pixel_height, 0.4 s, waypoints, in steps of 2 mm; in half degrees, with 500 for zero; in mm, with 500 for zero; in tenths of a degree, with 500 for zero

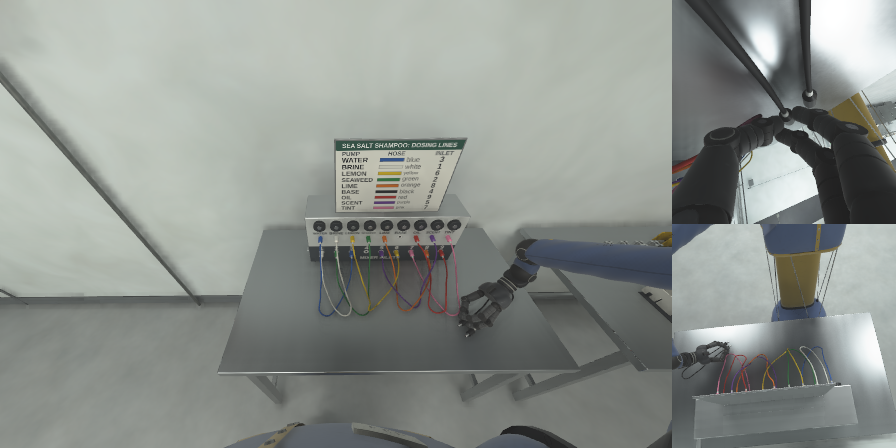R 494 855 382, -71 60 -37, 23 -29 -93, 0, tips 0 -11 175, 15 19 178, -15 -2 174. Base. Camera 1744, 0 68 73, 100 1 0

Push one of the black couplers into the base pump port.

R468315455500500500500t500508497i500488496m500499500 B500500500
